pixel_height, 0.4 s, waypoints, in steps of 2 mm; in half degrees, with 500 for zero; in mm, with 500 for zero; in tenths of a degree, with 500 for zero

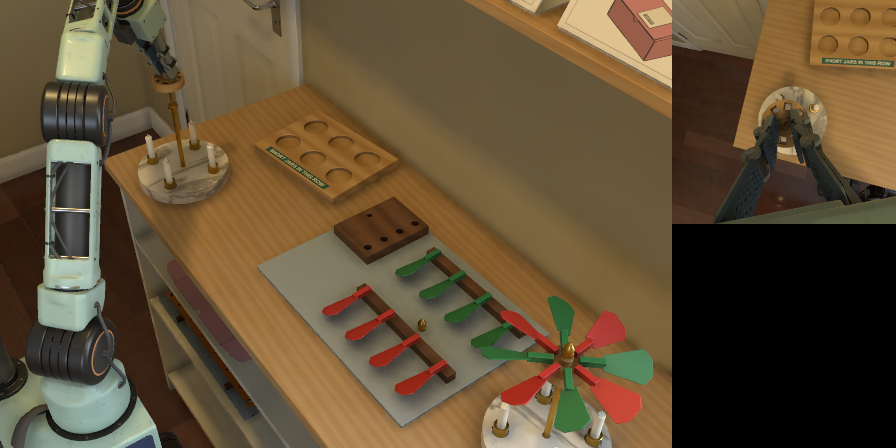R -358 874 1461, 18 92 33, 88 0 -47, 17. Base. Camera 2019, -1 67 75, 100 2 0

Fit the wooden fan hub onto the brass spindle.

R164070567500500500483 B500500500
